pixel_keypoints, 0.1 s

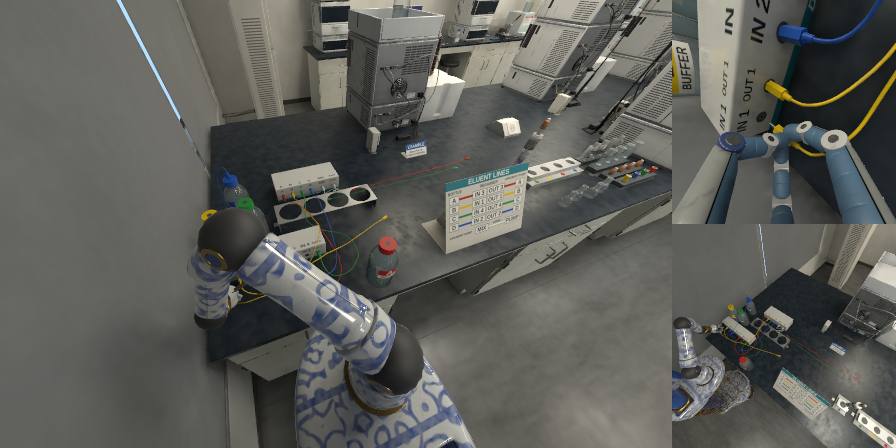R -382 233 790, -31 5 95, 5 100 -4, 0, tips 0 -2 138, 10 2 143, -10 2 143. Base. Camera 796, 0 -66 -75

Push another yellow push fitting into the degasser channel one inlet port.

R386607502392588503392604501t500511492i470487474m529487474
